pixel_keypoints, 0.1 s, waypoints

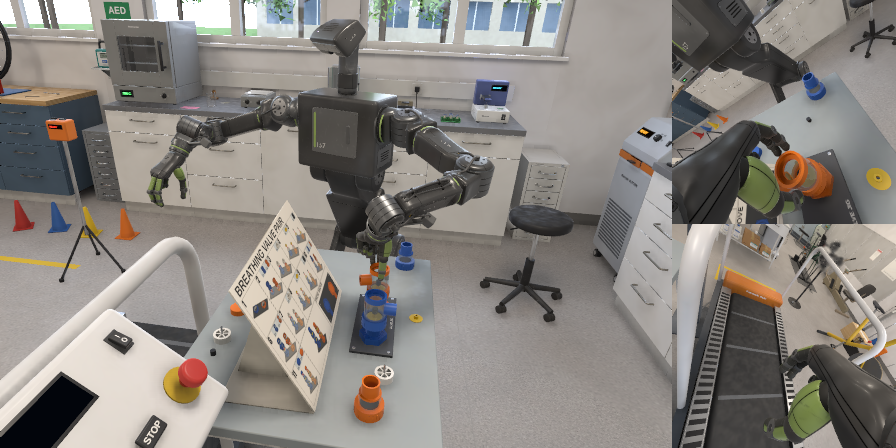R -502 -78 1333, -1 92 40, -62 31 -72, 64, tips 15 7 124, 24 86 126, 6 86 125, -10 41 66, -22 39 59. L 106 109 1095, -2 90 43, 8 43 -90, 56, tips 15 -11 124, 24 -82 125, 6 -82 125, -10 -40 65, -22 -39 58. Base. Camera 692, 3 -90 -43

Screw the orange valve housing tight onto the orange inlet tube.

R330403500347456498324466503t500500500i500500500m500500500r500500500l500500500 L544499500547576498537551502t500500500i500500500m500500500r500500501l500499501 B500500500
